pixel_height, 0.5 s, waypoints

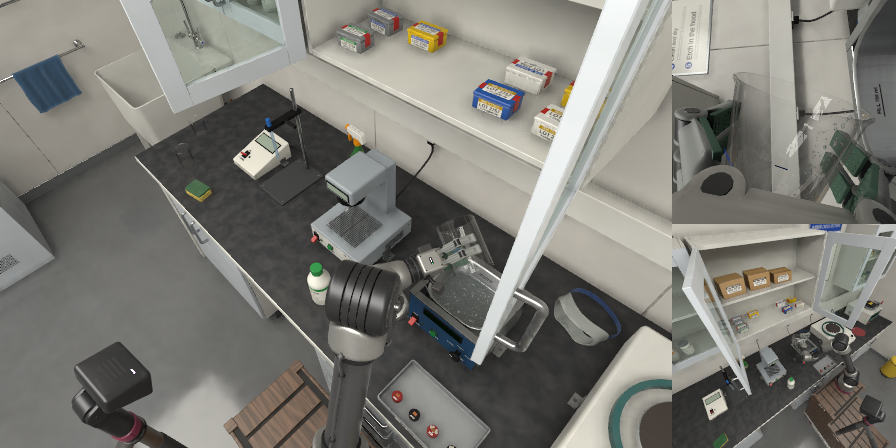R 258 929 646, 95 -5 30, -6 94 34, 106. Camera 1219, -8 77 63, 100 10 0

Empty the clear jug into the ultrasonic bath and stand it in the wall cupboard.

R468247289495500499488
